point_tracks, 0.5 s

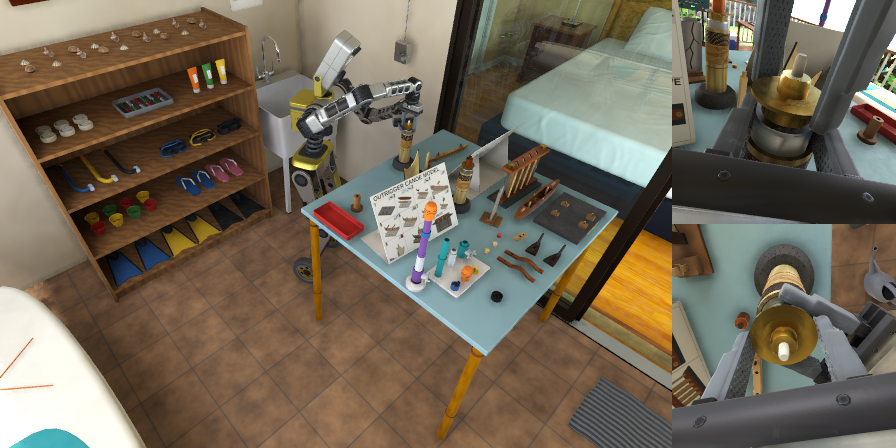R 367 -502 2099, 0 73 68, -75 -45 48, 55. L 368 -476 2115, 14 70 -70, -99 10 -10, 46. Base. Camera 2211, 0 -74 -68
0: (410.8, 101.3, 2.018)
1: (414.2, 126.0, 2.081)
2: (401.7, 121.0, 2.118)
10: (401.4, 117.0, 2.200)
11: (401.1, 129.8, 2.112)
12: (413.8, 128.8, 2.119)
base: (0.000, 0.000, 0.000)

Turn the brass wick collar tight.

0: (410.8, 101.2, 2.018)
1: (416.1, 126.1, 2.080)
2: (399.7, 120.9, 2.118)
10: (401.4, 117.0, 2.200)
11: (402.1, 129.6, 2.113)
12: (412.9, 128.8, 2.119)
